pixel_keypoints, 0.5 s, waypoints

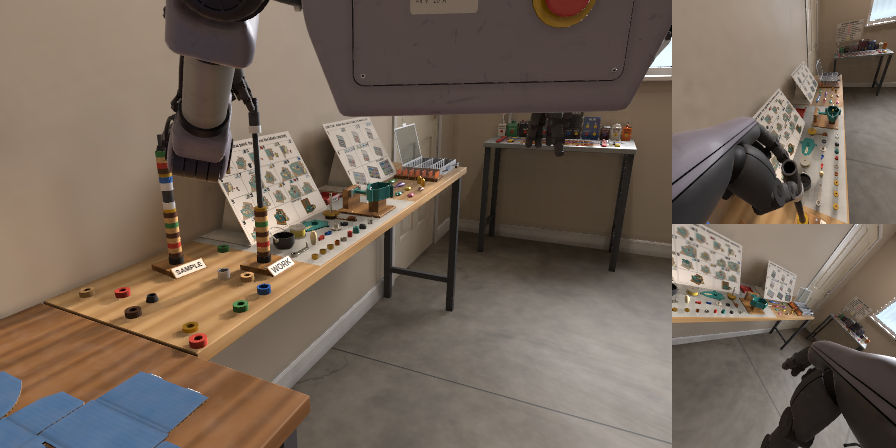R 412 -154 930, 2 95 30, 0 -30 95, 96, tips 15 -12 123, 26 105 124, 5 106 125, -16 106 122, -40 102 103. L -191 -262 1055, 43 85 30, 17 24 -95, 6, tips 15 -32 124, 22 -61 125, 5 -45 63, -12 -43 56, -28 -40 51. Base. Camera 445, -2 -95 -30

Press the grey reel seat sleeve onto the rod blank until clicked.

R714287500 L392332535418404537418403531t502490497i499510497m500500500r500500500l500500500 B500500500
